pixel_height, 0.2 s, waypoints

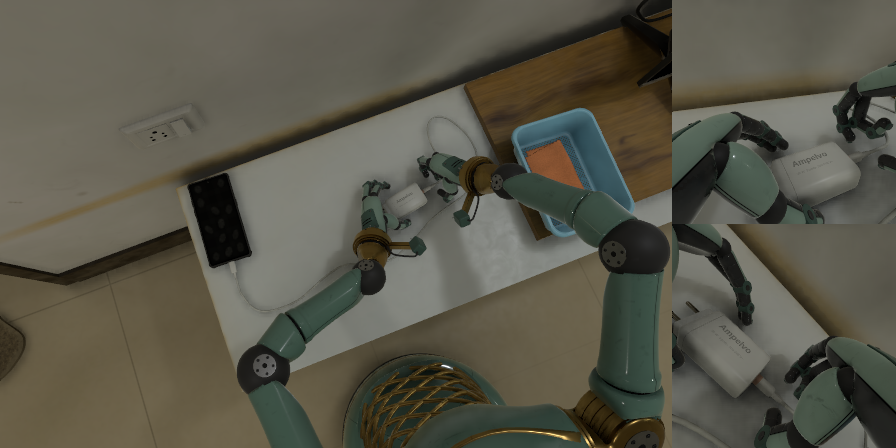R 174 906 276, -10 99 -13, -58 5 81, 18, tips 14 18 90, 14 61 91, 6 36 62. L 102 900 236, 57 74 35, 51 0 -86, 70, tips 13 0 104, 18 -77 105, 3 -88 105. Camera 917, -1 98 22, 100 1 0

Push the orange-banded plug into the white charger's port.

R434181030500500500507t499493501i499509502m500500500 L395202033500500500499t500500500i500500500m499504500
